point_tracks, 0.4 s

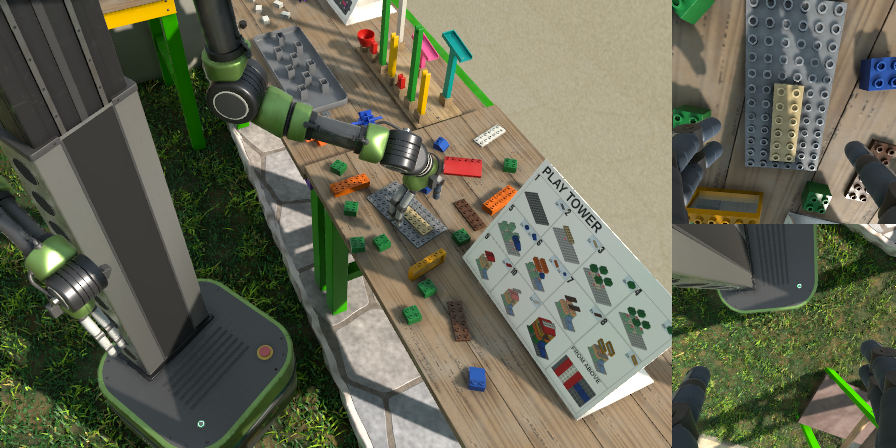R -486 203 1236, 0 62 79, 80 47 -37, 126, tips 0 -75 146, 12 74 147, -12 74 147. L 188 -41 1459, 0 62 79, 80 -47 36, 108, tips 0 63 146, 12 -62 147, -12 -62 147. Base. Camera 1942, 0 -62 -79
0: (69.2, 293.3, 1.142)
1: (65.8, 306.2, 1.263)
2: (114.3, 345.3, 1.209)
3: (0.000, -0.075, 0.146)
4: (0.012, 0.074, 0.147)
5: (-0.012, 0.074, 0.147)
10: (421.0, 170.3, 1.364)
11: (436.0, 193.0, 1.482)
12: (394.5, 218.1, 1.435)
13: (0.000, 0.063, 0.146)
14: (0.012, -0.062, 0.147)
15: (-0.012, -0.062, 0.147)
base: (0.000, 0.000, 0.000)

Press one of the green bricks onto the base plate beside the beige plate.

0: (69.5, 293.3, 1.142)
1: (66.0, 306.2, 1.263)
2: (114.6, 345.3, 1.209)
10: (421.3, 170.1, 1.364)
11: (437.0, 192.4, 1.482)
12: (393.8, 218.5, 1.434)
13: (0.000, 0.067, 0.146)
14: (0.012, -0.065, 0.147)
15: (-0.012, -0.066, 0.147)
